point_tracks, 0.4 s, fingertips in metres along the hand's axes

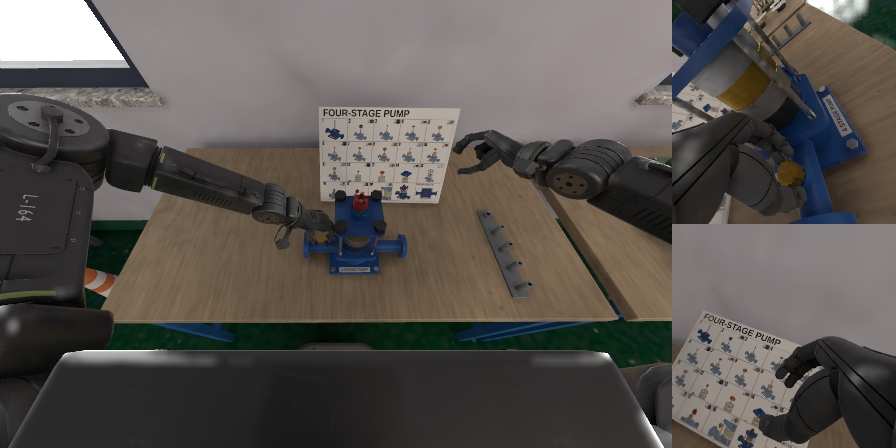R 282 -145 505, -50 19 85, 0 -98 22, 38, tips 13 14 104, 20 65 105, 5 64 105, -8 34 55, -17 33 50. L -43 43 629, 0 55 84, -96 22 -14, 31, tips 12 -18 104, 20 -62 105, 6 -62 105, -8 -34 50, -18 -34 45. Base. Head 0 57. Camera 1439, 0 -54 -84
0: (524.7, 130.0, 0.403)
1: (461.6, 170.8, 0.498)
2: (458.4, 147.2, 0.511)
3 thumb: (0.013, 0.014, 0.104)
4 index: (0.020, 0.065, 0.105)
5 middle: (0.005, 0.064, 0.105)
6 ring: (-0.008, 0.034, 0.055)
7 little: (-0.017, 0.033, 0.050)
10: (316.8, 213.2, 0.529)
11: (310.8, 240.3, 0.625)
12: (328.6, 236.1, 0.633)
13 thumb: (0.012, -0.018, 0.104)
14 index: (0.020, -0.062, 0.105)
15 middle: (0.006, -0.062, 0.105)
16 ring: (-0.008, -0.034, 0.050)
17 little: (-0.018, -0.034, 0.045)
base: (0.000, 0.000, 0.000)
head: (0.000, 0.999)

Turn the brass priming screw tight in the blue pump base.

0: (524.2, 129.8, 0.402)
1: (461.2, 170.7, 0.498)
2: (457.9, 147.0, 0.510)
3 thumb: (0.013, 0.013, 0.104)
6 ring: (-0.008, 0.035, 0.055)
10: (316.3, 213.3, 0.528)
11: (312.7, 243.5, 0.620)
12: (326.3, 232.4, 0.639)
14 index: (0.021, -0.062, 0.106)
16 ring: (-0.008, -0.034, 0.055)
17 little: (-0.018, -0.033, 0.048)
